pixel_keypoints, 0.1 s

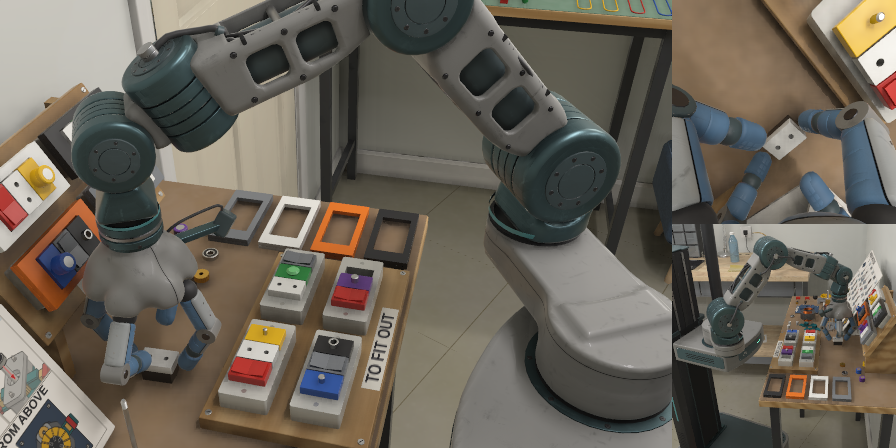R -195 139 780, 0 81 58, -17 57 -80, 48, tips 0 -33 129, 33 0 158, 0 34 127, -33 0 158. Base. Camera 1453, 0 -81 -58

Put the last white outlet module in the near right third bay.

R305565503333658504309728500t500500500i500500500m500499500r500500500 B500500500
